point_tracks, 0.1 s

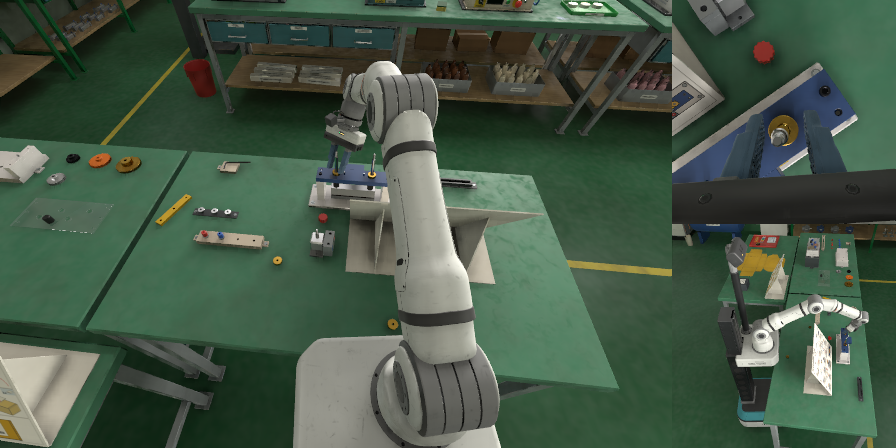R 0 -174 900, -27 82 50, -81 -48 35, 31. Base. Head -2 53. Camera 764, 0 -60 -80
0: (346.2, 127.2, 0.840)
1: (341.8, 169.4, 0.891)
2: (328.2, 162.5, 0.909)
base: (0.000, 0.000, 0.000)
head: (-0.036, 0.932)

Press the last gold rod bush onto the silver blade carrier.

0: (346.2, 127.5, 0.839)
1: (339.4, 168.4, 0.894)
2: (330.5, 163.9, 0.905)
head: (-0.034, 0.932)
